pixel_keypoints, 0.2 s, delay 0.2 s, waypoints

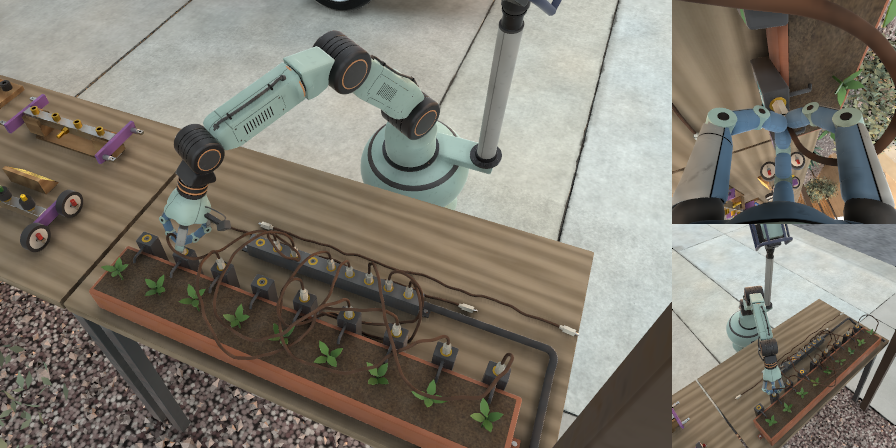R -336 45 1192, -30 75 59, -80 13 -58, 2, tips 0 -5 129, 8 5 133, -10 5 133. Base. Camera 1908, -3 -64 -77

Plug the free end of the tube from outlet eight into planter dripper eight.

R354476511351536511344539514t500505496i482490486m519491486 B500500500
